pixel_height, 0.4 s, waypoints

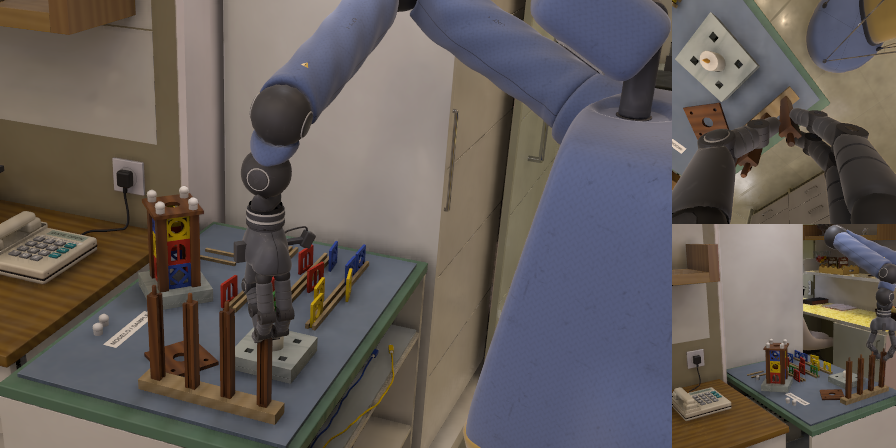R -90 752 1325, -1 100 -1, 42 0 -91, 9, tips 0 -16 174, 15 16 177, -15 16 177. Base. Camera 930, 1 39 92, 100 -4 0

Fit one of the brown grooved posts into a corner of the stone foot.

R266294223500500500491t500521490i500482493m500482493 B500500500
